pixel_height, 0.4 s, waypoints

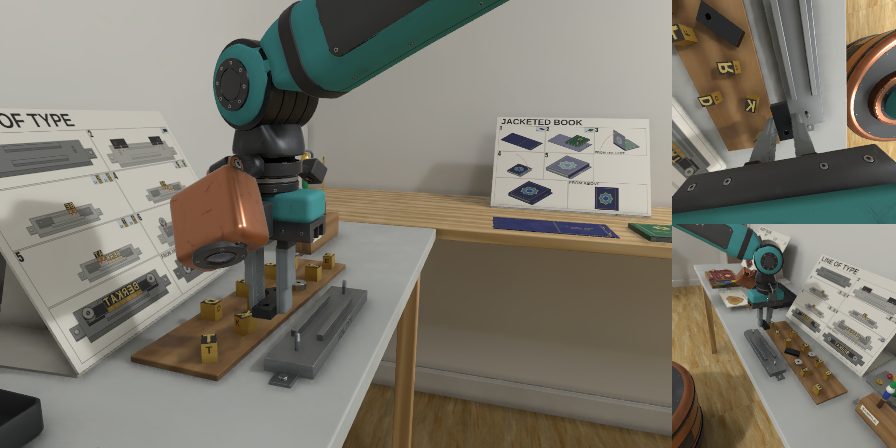R -69 197 496, 0 100 0, 95 0 -30, 22. Camera 262, 0 22 98, 100 -1 0

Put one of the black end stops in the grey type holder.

R286301064501500500478
